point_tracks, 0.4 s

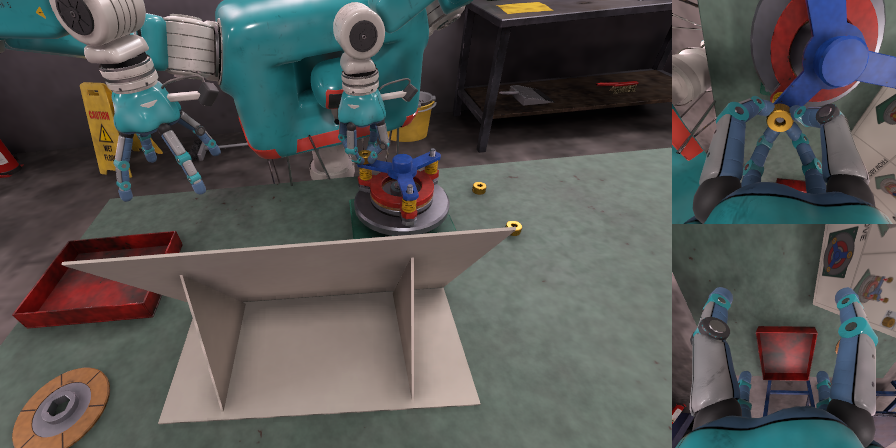R -243 -81 541, 8 75 65, -67 53 -52, 126, tips 0 -73 123, 72 0 123, 0 72 123, -72 0 123. L 52 -128 682, 9 76 65, 84 29 -45, 18, tips 0 16 122, 23 0 122, 0 -15 123, -11 0 122. Base. Camera 490, -9 -76 -64
0: (136.5, 89.0, 0.462)
1: (213.4, 148.3, 0.579)
2: (124.3, 192.7, 0.503)
3: (0.000, -0.073, 0.123)
4: (0.072, 0.000, 0.123)
5: (0.000, 0.072, 0.123)
6: (-0.072, 0.000, 0.123)
10: (359.7, 91.9, 0.605)
11: (371.4, 157.2, 0.674)
12: (353.6, 153.1, 0.691)
13: (0.000, 0.016, 0.122)
14: (0.023, 0.000, 0.122)
15: (0.000, -0.015, 0.123)
16: (-0.011, 0.000, 0.122)
base: (0.000, 0.000, 0.000)

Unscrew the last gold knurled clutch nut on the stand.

0: (136.9, 88.5, 0.462)
1: (213.7, 148.0, 0.579)
2: (124.7, 192.2, 0.503)
10: (362.1, 91.9, 0.604)
11: (371.2, 155.2, 0.680)
12: (358.9, 154.8, 0.685)
13: (0.000, -0.011, 0.102)
14: (-0.018, 0.000, 0.092)
15: (0.000, 0.023, 0.089)
16: (0.023, 0.000, 0.090)
